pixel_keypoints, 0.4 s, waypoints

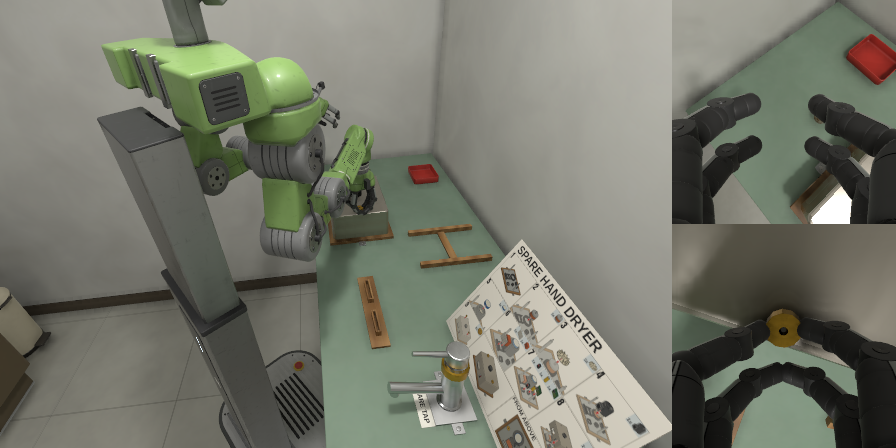R 89 -50 1235, 8 81 58, 89 -32 32, 18, tips 18 -17 145, 18 17 146, -18 3 143, -18 -6 143. L -21 -411 1429, 49 23 84, 78 30 -54, 34, tips 19 25 146, 18 -25 146, -18 -25 146, -18 25 147. Base. Camera 807, -8 -81 -58

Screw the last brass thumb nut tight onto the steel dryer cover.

R522431498520477501526475494t501535478i501451463m500461466r500540468 L477322500500346497488343502i500500500m500500500r500501500 B500500500
